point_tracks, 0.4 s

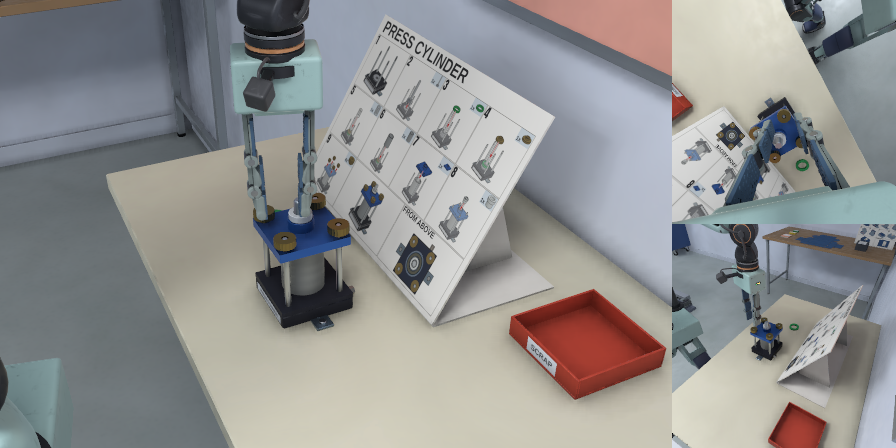R -63 -31 960, 1 84 54, -99 7 -10, 37. Base. Camera 1474, -1 -84 -54
0: (276.8, 102.7, 0.896)
1: (305.6, 195.2, 0.963)
2: (257.2, 198.6, 0.957)
base: (0.000, 0.000, 0.000)

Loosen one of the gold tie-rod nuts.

0: (279.2, 139.6, 0.919)
1: (307.4, 227.2, 0.987)
2: (260.2, 230.8, 0.981)
